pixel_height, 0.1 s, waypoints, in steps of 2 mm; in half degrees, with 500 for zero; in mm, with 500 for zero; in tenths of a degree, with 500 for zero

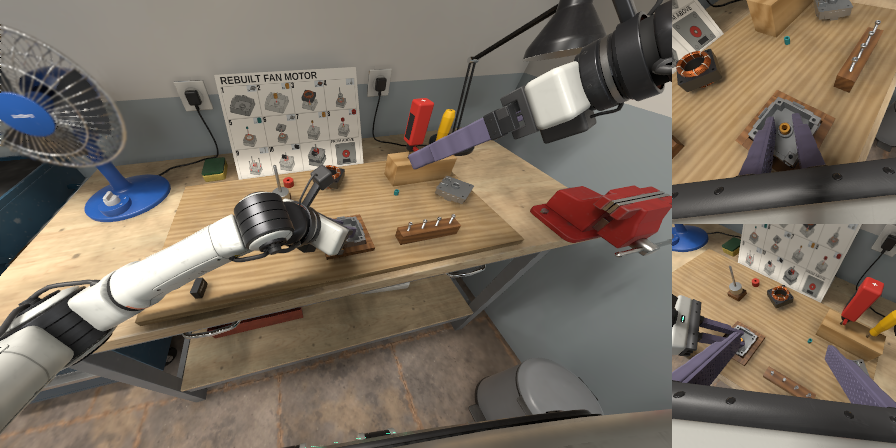R 181 177 349, -43 70 57, 80 0 60, 128. L 20 381 352, 43 69 59, 80 1 -59, 26. Base. Camera 1329, 0 72 69, 100 0 0

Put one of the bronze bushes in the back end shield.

R445145576500498500500 L344228474500500499503
